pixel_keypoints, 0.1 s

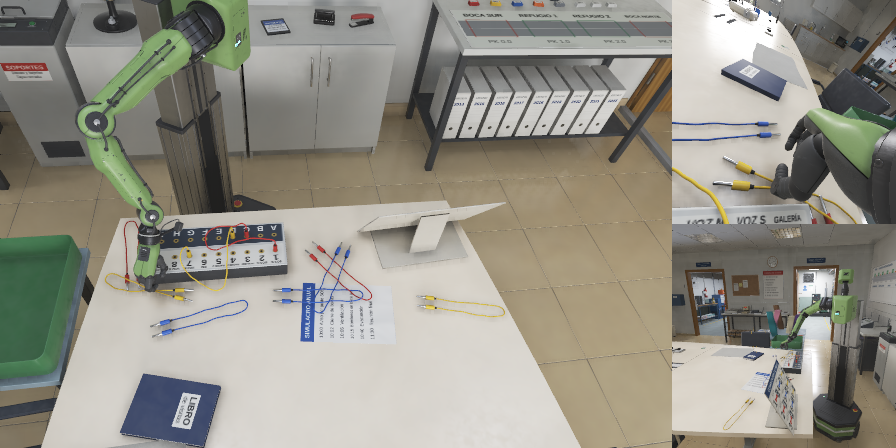R -535 177 1448, 5 66 75, -24 74 -63, 13, tips 17 28 107, 17 67 108, 6 43 74, -10 41 66. Base. Camera 1358, 8 -63 -77

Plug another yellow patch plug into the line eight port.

R313555508331582510325599506t499500500i500500500m500500500r500500499 B500500500
